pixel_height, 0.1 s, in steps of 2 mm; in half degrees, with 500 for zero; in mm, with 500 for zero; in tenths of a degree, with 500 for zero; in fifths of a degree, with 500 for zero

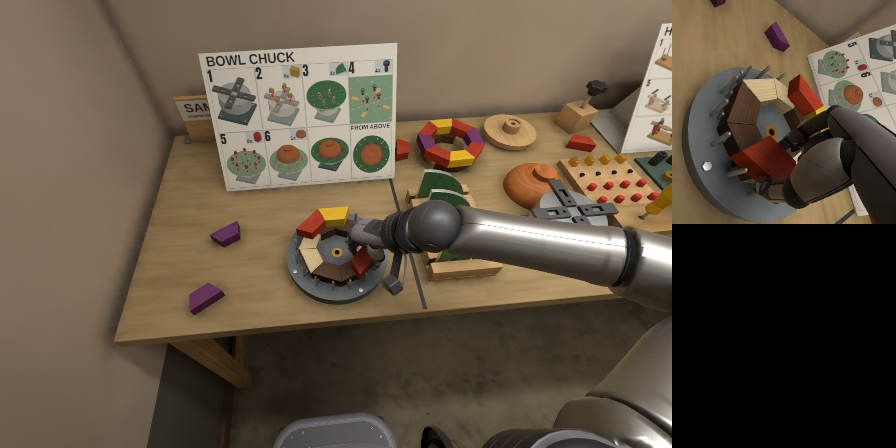R 50 525 297, 0 100 -1, -76 1 65, 20, tips 11 16 104, 12 60 106, 5 38 53, -8 36 47. Base. Head -6 54. Camera 1445, 0 81 58, 100 0 0

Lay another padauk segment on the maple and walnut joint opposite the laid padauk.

R359250470500501500508t500492500i500508500m500500502r500500502 E500500
